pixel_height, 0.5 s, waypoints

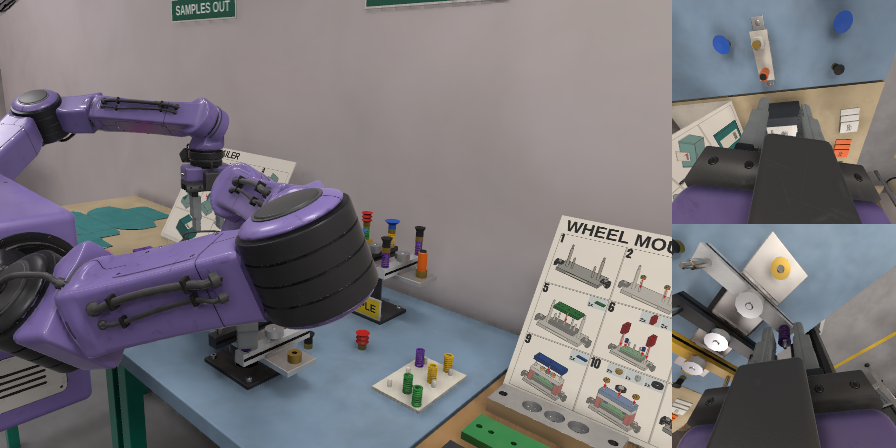R -118 372 706, 0 100 0, 23 0 -97, 25. L -254 305 1058, 0 100 0, -87 0 -50, 38. Base. Camera 477, 1 27 96, 100 -4 0

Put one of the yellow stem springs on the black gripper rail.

R286307146500496500500 B500500500
